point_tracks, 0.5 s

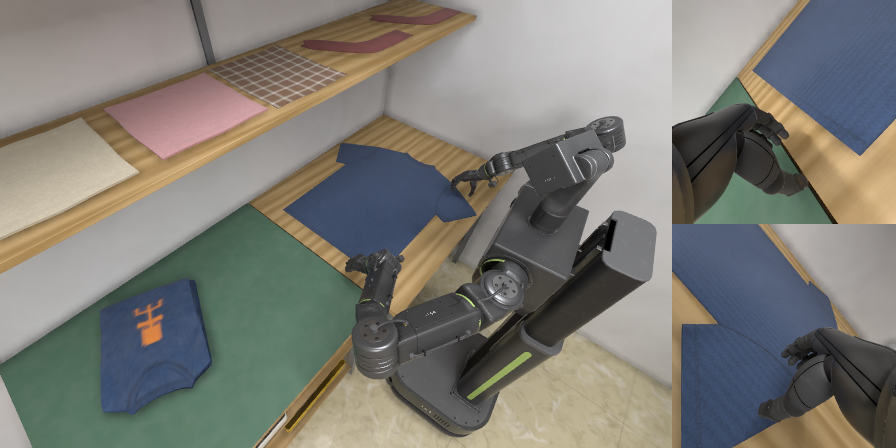R 529 -137 1344, -2 66 75, -87 -39 31, 60, tips 13 5 105, 17 80 106, 3 76 106, -10 77 102, -23 79 90. L 86 168 1094, -3 66 75, 62 60 -50, 48, tips 13 -9 105, 18 -70 105, 4 -69 105, -10 -70 102, -24 -71 92. Base. Camera 1766, 2 -66 -75
0: (471.0, 167.9, 1.253)
1: (470.7, 193.8, 1.332)
2: (451.8, 186.9, 1.357)
3: (0.013, 0.005, 0.105)
4: (0.017, 0.080, 0.106)
5: (0.003, 0.076, 0.106)
6: (-0.010, 0.077, 0.102)
7: (-0.023, 0.079, 0.090)
10: (363.4, 251.2, 1.004)
11: (366.8, 278.9, 1.077)
12: (353.7, 265.4, 1.111)
13: (0.013, -0.009, 0.105)
14: (0.018, -0.070, 0.105)
15: (0.004, -0.069, 0.105)
16: (-0.010, -0.070, 0.102)
17: (-0.024, -0.071, 0.092)
base: (0.000, 0.000, 0.000)

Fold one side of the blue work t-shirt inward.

0: (477.0, 181.9, 1.267)
1: (475.8, 206.4, 1.347)
2: (457.8, 200.0, 1.369)
3: (0.013, 0.005, 0.104)
4: (0.018, 0.073, 0.105)
5: (0.004, 0.074, 0.105)
6: (-0.010, 0.074, 0.102)
7: (-0.023, 0.075, 0.092)
10: (377.8, 241.7, 1.061)
11: (381.4, 267.7, 1.136)
12: (366.4, 257.1, 1.165)
15: (0.004, -0.070, 0.105)
16: (-0.010, -0.071, 0.102)
